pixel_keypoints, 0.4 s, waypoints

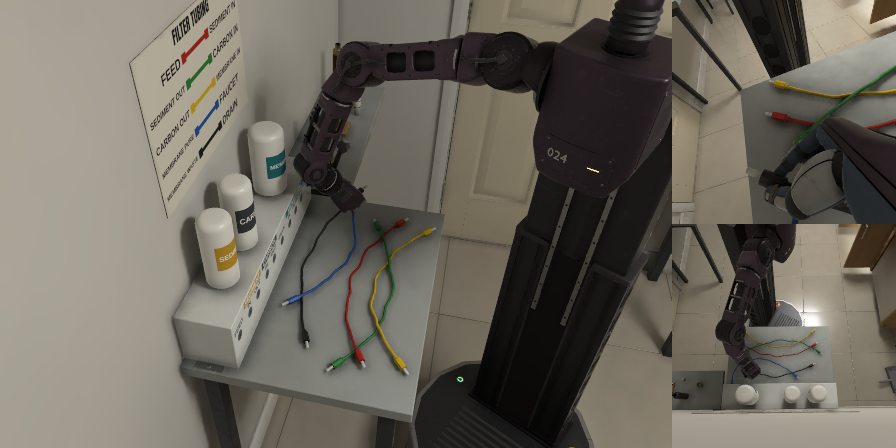R 54 -76 1513, 21 -7 97, 66 75 -9, 3, tips 13 28 104, 13 50 105, 6 38 53, -8 34 48, -18 35 44. Base. Camera 1851, 0 -75 -67

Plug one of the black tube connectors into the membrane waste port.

R515452495517448496521454497t503525489i504477488m500500500r499501499l500500500 B500500500
